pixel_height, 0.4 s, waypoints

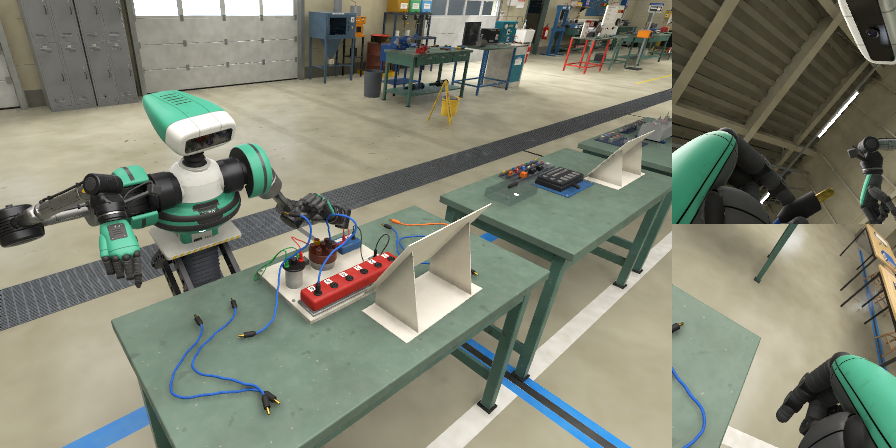R -439 597 798, 1 100 0, 52 -1 -85, 16, tips 15 25 124, 16 68 125, 6 44 74, -10 40 66, -21 39 60. L -96 621 1187, -62 7 -78, 14 99 -2, 4, tips 19 -33 124, 16 -59 125, 6 -45 63, -10 -43 56, -22 -42 50. Base. Camera 917, 2 48 88, 100 -4 0

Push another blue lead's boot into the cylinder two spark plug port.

R135276320500500500499t500500500i500500500m500500500r500500500l500500500 L298213292499498493496t498491497i501509497m500500500r500500500l500500500 B500500500
